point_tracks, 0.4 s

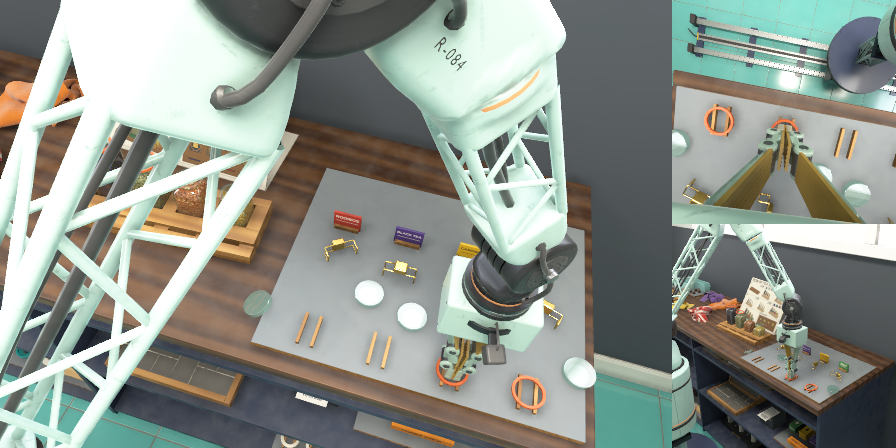R 195 231 841, -4 62 78, -97 -21 12, 0. Base. Camera 1656, 4 -62 -78
0: (472.6, 330.9, 0.747)
1: (460.4, 366.0, 0.839)
2: (448.1, 363.1, 0.842)
base: (0.000, 0.000, 0.000)

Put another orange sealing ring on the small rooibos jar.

0: (472.8, 330.6, 0.746)
1: (464.5, 366.8, 0.838)
2: (444.4, 361.9, 0.842)
